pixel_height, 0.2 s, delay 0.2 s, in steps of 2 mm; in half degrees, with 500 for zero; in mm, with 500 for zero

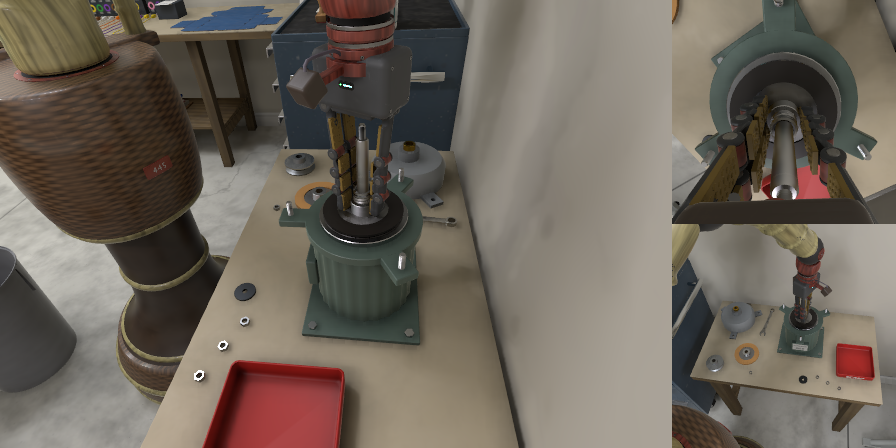R 18 283 378, 0 100 0, 79 0 -61, 29. Camera 1191, -4 66 75, 100 6 0

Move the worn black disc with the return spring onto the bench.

R362165475500500500494
